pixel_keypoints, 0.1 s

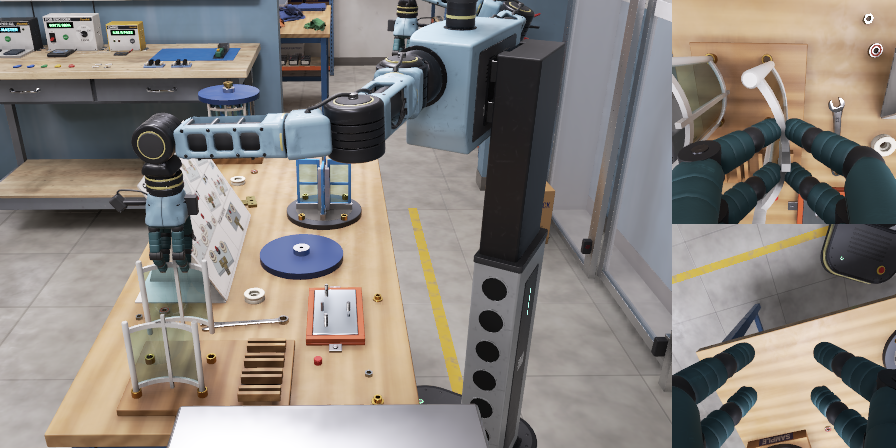R 198 -463 1944, -1 90 43, -26 42 -87, 40, tips 19 -28 131, 19 28 131, -19 28 131, -19 -29 131. L -274 65 1139, 0 90 44, -1 -44 90, 0, tips 19 7 130, 19 -8 130, -19 -9 130, -19 7 130. Base. Camera 755, -1 -90 -44

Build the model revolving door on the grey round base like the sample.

R569197500568258500565264500t500500500i500501500m500501500r500500500 L344405522353498521351506521t500480489i500530481m500527482r500471481 B500500500
